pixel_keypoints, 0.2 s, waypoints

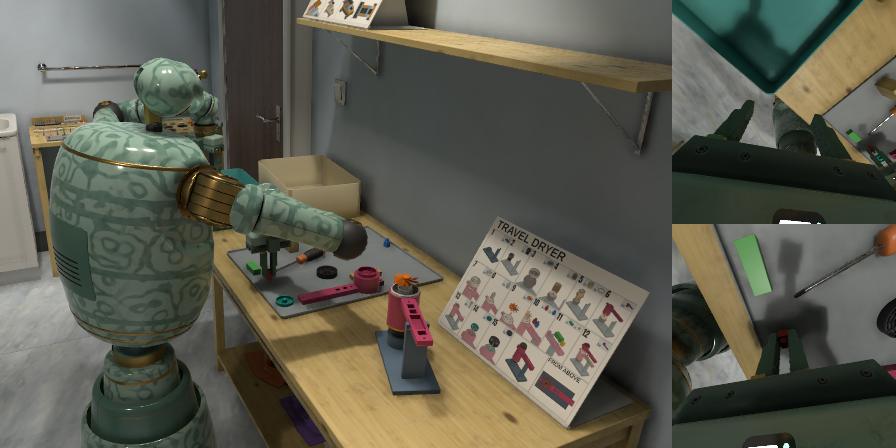R -182 129 1660, -3 92 39, 88 -16 44, 13. L -402 -162 1908, -3 93 38, 84 23 -49, 80. Base. Camera 792, 3 -93 -38

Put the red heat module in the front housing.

R444500482441563483449561481 L369365500383426500359417500 B500500500
